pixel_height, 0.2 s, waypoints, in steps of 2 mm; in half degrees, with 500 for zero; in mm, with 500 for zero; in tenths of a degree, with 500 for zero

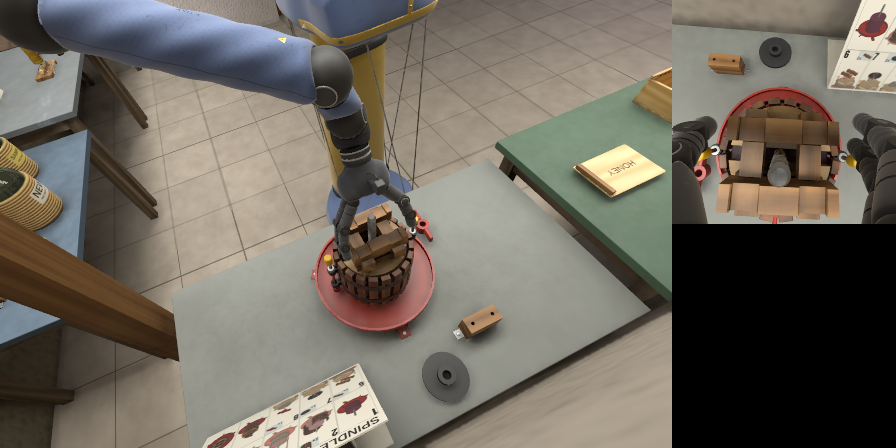R 25 599 373, 19 89 -42, -91 0 -41, 146, tips 0 -85 177, 15 84 178, -15 84 178. Base. Camera 1631, -9 82 56, 99 11 0

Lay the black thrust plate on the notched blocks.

R377231520500500500501t500500500i500499500m500499500 B500500500
